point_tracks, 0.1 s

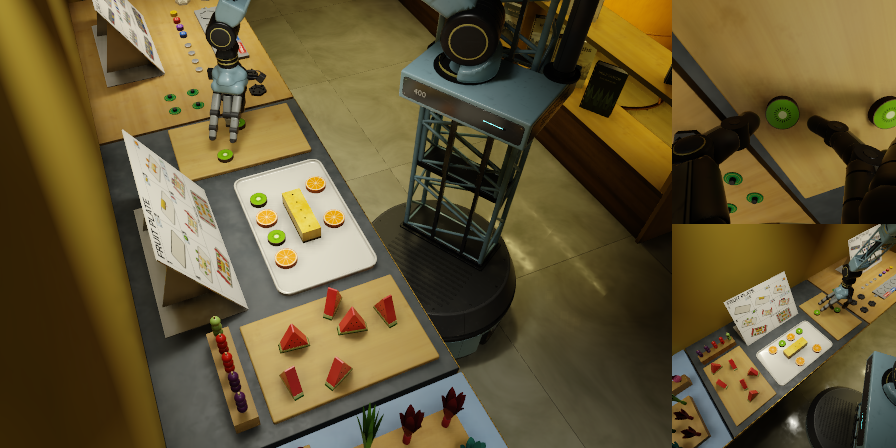R -299 -327 1717, 0 68 74, -18 73 -67, 55, tips 0 -40 175, 30 124 157, 0 38 178, -30 124 157. Base. Camera 1129, 0 -66 -75
0: (230.0, 79.7, 1.629)
1: (238.9, 106.6, 1.742)
2: (231.6, 121.7, 1.692)
3: (0.000, -0.040, 0.175)
4: (0.030, 0.124, 0.157)
5: (0.000, 0.038, 0.178)
6: (-0.030, 0.124, 0.157)
base: (0.000, 0.000, 0.000)

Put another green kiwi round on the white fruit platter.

0: (230.6, 81.3, 1.633)
1: (239.4, 108.1, 1.746)
2: (232.1, 123.0, 1.697)
3: (0.000, -0.039, 0.175)
5: (0.000, 0.037, 0.178)
